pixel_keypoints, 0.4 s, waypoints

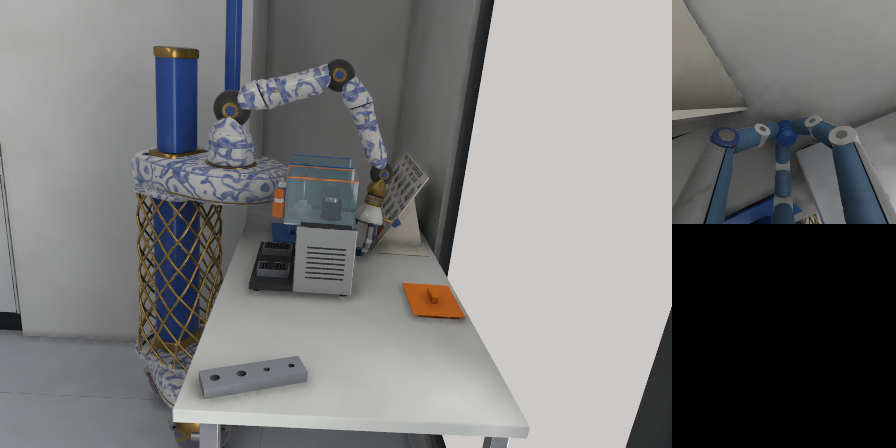R 76 81 1686, -27 95 14, -69 -8 -72, 20, tips 0 -15 145, 18 8 146, -17 8 146. Base. Camera 1349, 9 -94 -32

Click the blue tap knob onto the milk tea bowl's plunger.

R533482499526535496521535503t500507497i487495494m513495493 B500499500
